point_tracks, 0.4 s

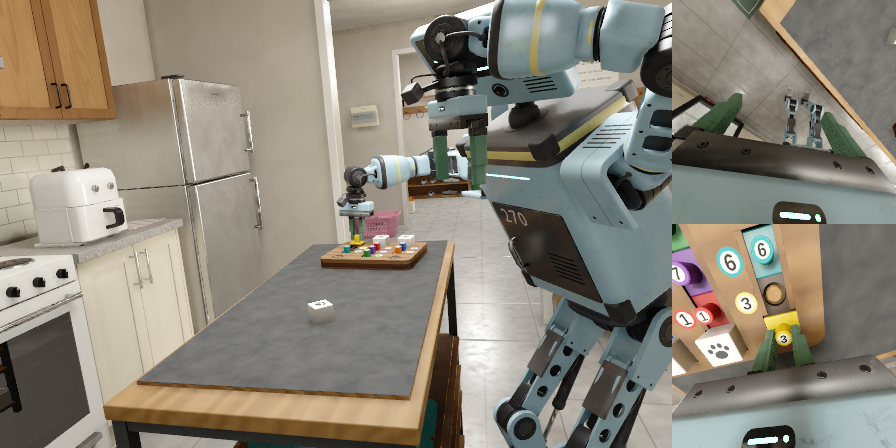R 74 43 1729, 4 98 20, -91 -5 41, 21. L 201 -81 810, 10 98 18, -25 -15 96, 110. Base. Camera 1275, -10 -98 -18
0: (355.3, 201.1, 1.704)
1: (361.7, 235.6, 1.720)
2: (350.8, 234.9, 1.737)
10: (454.4, 97.9, 0.788)
11: (440.1, 171.3, 0.872)
12: (479.5, 175.9, 0.748)
base: (0.000, 0.000, 0.000)

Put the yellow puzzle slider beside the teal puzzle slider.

0: (354.5, 203.6, 1.708)
1: (361.1, 237.8, 1.723)
2: (352.0, 237.6, 1.737)
10: (454.5, 97.9, 0.788)
11: (440.2, 171.3, 0.872)
12: (479.6, 175.9, 0.748)
